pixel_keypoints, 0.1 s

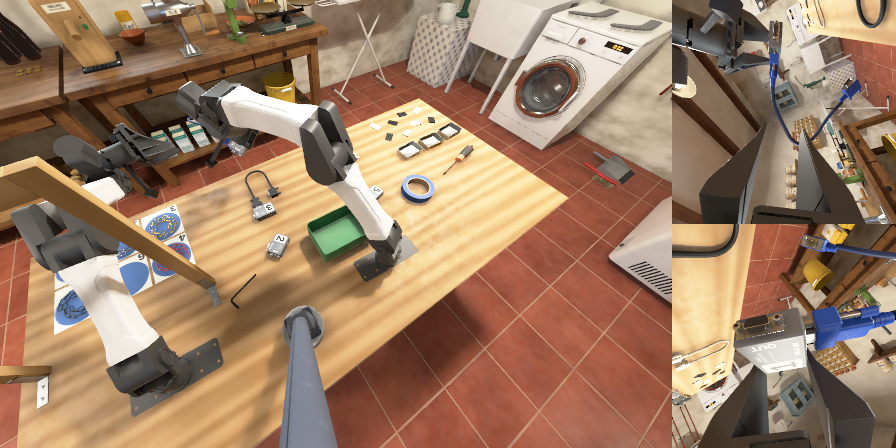R -280 -273 696, 6 -43 90, -84 -51 -19, 44. L -483 -221 663, 78 -56 27, -34 -2 94, 38. Camera 630, 0 -52 -85

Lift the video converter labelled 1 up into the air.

R379384524408382516391367516 L296417500
